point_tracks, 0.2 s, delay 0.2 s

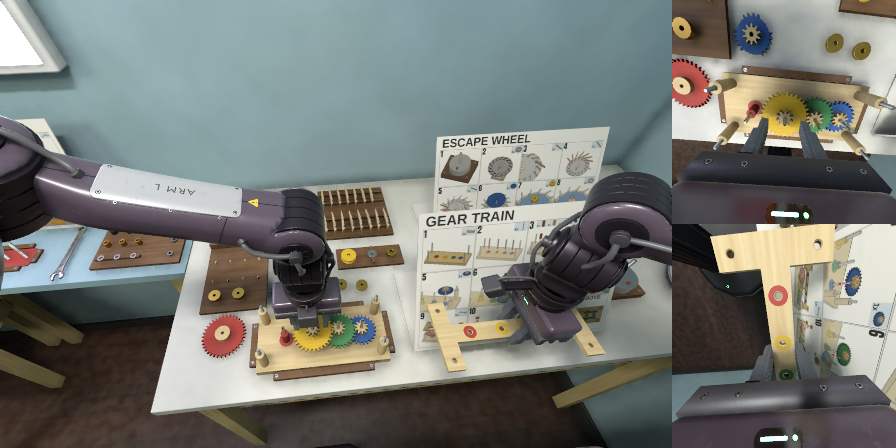R 304 180 537, 0 66 75, -11 -75 66, 29. L -48 188 595, 0 66 75, 99 -8 7, 44. Base. Head -6 49. Camera 666, 0 -66 -75
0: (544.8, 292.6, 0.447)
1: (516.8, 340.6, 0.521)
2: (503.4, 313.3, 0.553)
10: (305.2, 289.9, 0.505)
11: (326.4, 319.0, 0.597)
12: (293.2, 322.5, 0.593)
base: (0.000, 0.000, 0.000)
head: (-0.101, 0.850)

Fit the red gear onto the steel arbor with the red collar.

0: (545.2, 292.8, 0.446)
1: (515.6, 337.9, 0.524)
2: (504.9, 316.1, 0.549)
10: (261.0, 275.3, 0.475)
11: (291.3, 308.1, 0.568)
12: (254.5, 311.9, 0.563)
